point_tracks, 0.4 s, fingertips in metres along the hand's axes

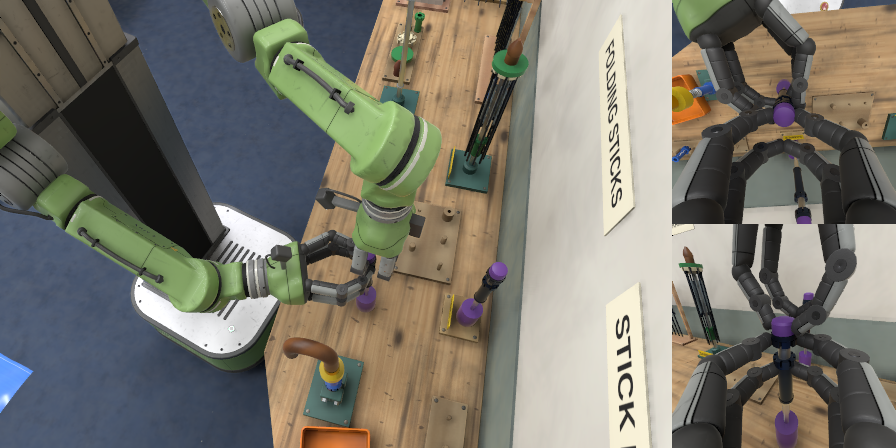R 43 64 718, 99 -12 9, 15 86 -50, 21, tips 19 -18 146, 18 19 146, -18 14 144, -18 -13 144. L 64 49 679, 2 49 87, 35 -82 45, 16, tips 19 16 146, 18 -16 146, -18 -5 142, -18 5 142. Base. Camera 832, -2 -50 -87
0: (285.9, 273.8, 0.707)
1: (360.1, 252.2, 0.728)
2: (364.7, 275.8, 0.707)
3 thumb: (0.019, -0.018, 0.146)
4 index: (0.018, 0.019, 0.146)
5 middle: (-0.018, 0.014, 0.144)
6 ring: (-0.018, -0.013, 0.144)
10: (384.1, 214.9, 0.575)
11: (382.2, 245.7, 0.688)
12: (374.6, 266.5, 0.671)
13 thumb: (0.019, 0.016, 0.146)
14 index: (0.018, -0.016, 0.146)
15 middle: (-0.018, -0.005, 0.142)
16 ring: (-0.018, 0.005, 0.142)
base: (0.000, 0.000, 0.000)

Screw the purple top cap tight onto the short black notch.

0: (285.8, 273.8, 0.707)
1: (360.8, 256.4, 0.725)
2: (363.8, 271.5, 0.712)
3 thumb: (0.018, 0.005, 0.135)
4 index: (0.018, -0.015, 0.128)
5 middle: (-0.018, -0.011, 0.131)
6 ring: (-0.018, 0.011, 0.131)
10: (375.2, 221.2, 0.569)
11: (378.1, 259.9, 0.675)
12: (364.4, 264.0, 0.672)
13 thumb: (0.019, -0.003, 0.137)
14 index: (0.018, 0.012, 0.132)
15 middle: (-0.018, 0.012, 0.133)
16 ring: (-0.018, -0.011, 0.133)
